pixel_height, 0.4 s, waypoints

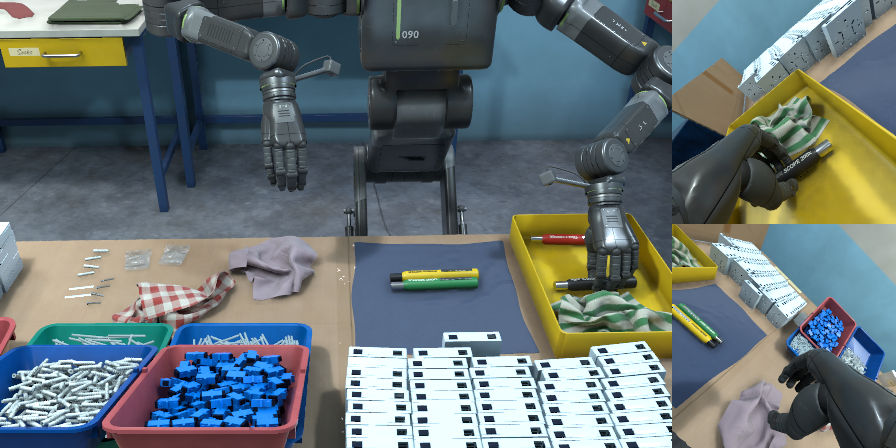R -81 615 1137, 0 100 0, 18 0 -98, 40, tips 15 20 125, 21 74 125, 4 75 125, -12 75 122, -27 77 109. L 467 785 1041, 0 99 -10, -2 10 99, 18, tips 16 -29 124, 21 -62 126, 4 -63 125, -13 -61 122, -27 -59 110. Base. Camera 808, -1 53 85, 100 1 0

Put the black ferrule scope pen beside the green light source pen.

R294176193500500500501t500500500i500500500m500500501r500499500l500500500 L598245097501500500485t501482494i500510497m500504499r500502499l500500500 B500500500
